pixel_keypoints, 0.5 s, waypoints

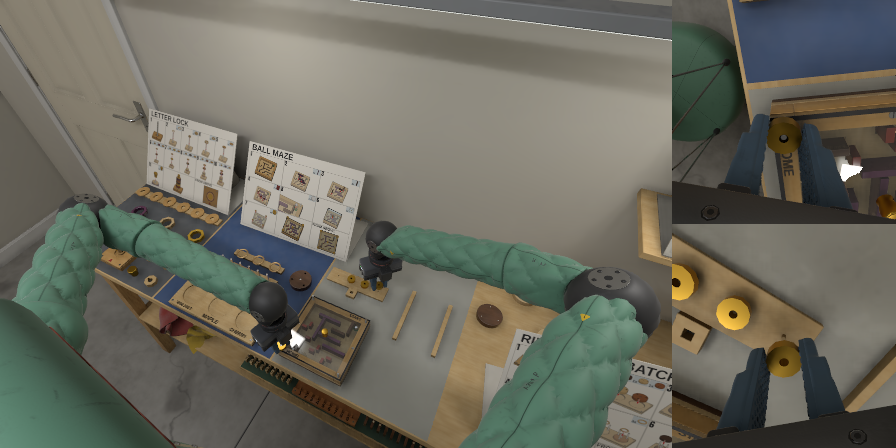R 127 178 1117, 4 69 73, 95 -24 18, 24. L -144 316 993, 3 69 73, 72 -52 46, 24. Base. Camera 989, -4 -68 -73

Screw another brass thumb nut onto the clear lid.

R537565404532607412537602411 L437645502448675496442682507 B500500500
